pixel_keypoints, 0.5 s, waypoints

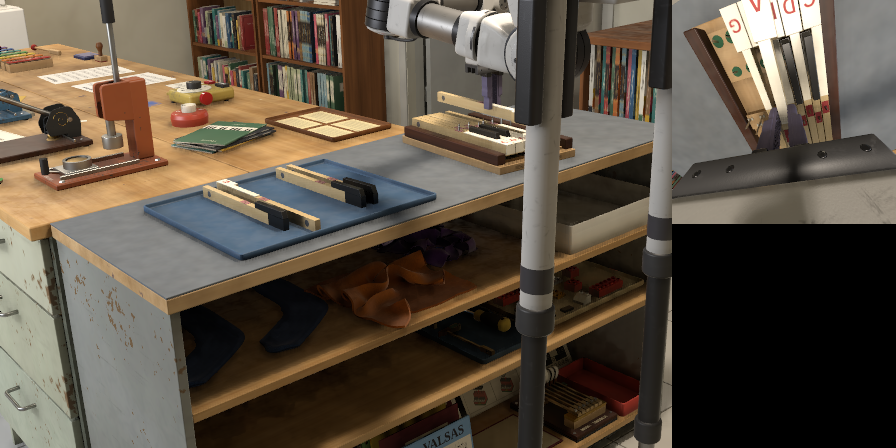R 347 -268 2038, 6 94 33, -88 21 -43, 12. Camera 573, -5 -94 -34

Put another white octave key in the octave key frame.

R675241513678319513670321515
